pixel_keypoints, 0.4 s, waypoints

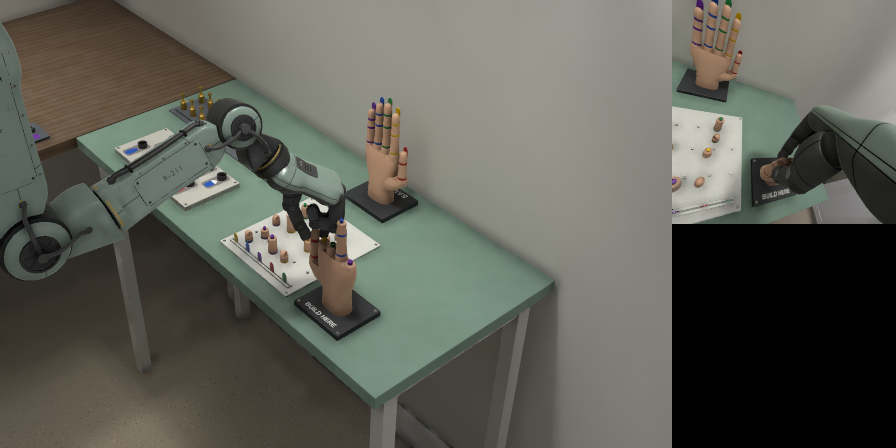R -35 11 1521, 0 80 60, 99 -6 8, 3, tips 19 39 148, 21 70 150, 8 53 87, -13 48 78. Base. Camera 1066, 0 -80 -60

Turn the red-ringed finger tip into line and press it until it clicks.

R478421500473509500484508500t501507498i501491497m500500494r500500495 B500500500
